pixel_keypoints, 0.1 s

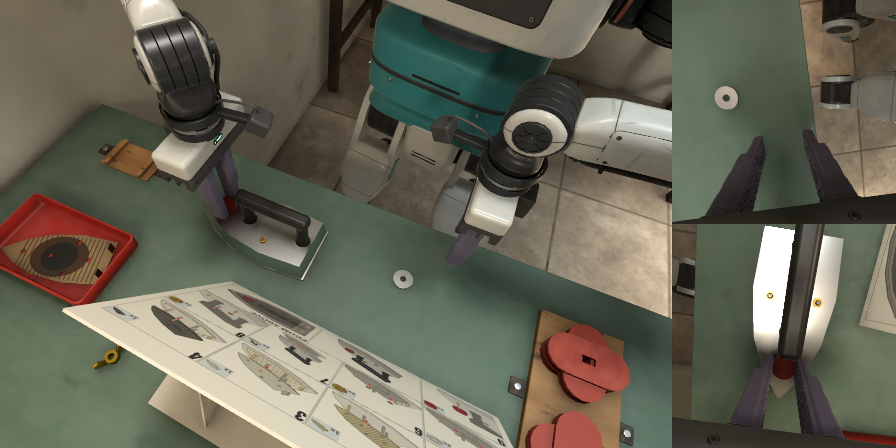R -172 -35 622, -4 52 85, -41 77 -49, 26. L 189 30 606, -4 52 85, 41 -77 49, 46. Base. Camera 580, 4 -52 -86

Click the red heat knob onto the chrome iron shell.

R372394513394463501387477521 L651460500 B500500500
